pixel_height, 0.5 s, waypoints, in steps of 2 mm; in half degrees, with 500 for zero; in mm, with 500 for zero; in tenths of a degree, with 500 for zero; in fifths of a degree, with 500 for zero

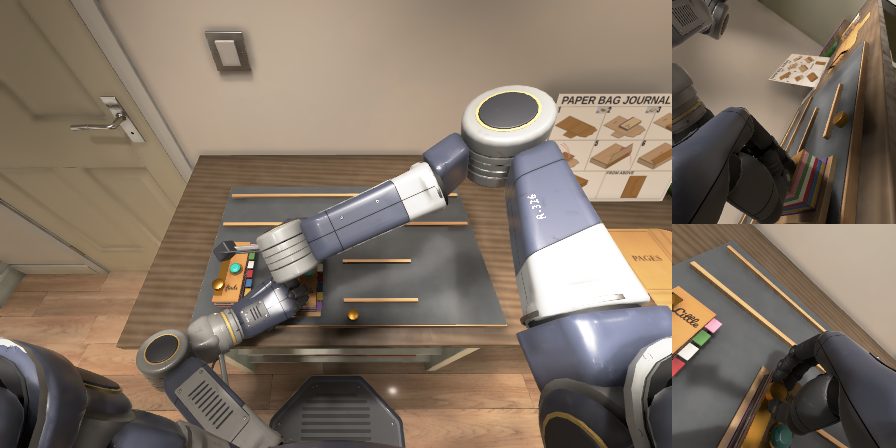R -85 521 295, 0 100 0, -6 0 100, 15, tips 14 32 124, 24 63 125, 6 61 124, -10 43 57, -22 41 52. L -68 531 197, 40 74 53, -77 59 -25, 0, tips 21 -44 81, 17 -51 125, 6 -44 74, -10 -40 66, -22 -39 59. Base. Head 0 54. Camera 1477, 0 81 59, 100 0 0

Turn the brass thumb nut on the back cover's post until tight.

R296253478500506500485t502514496i499494499m500495498r500500499l500501499 L302298471499500500500t501500501i500500499m500500500r500500500l500501501 B500500500
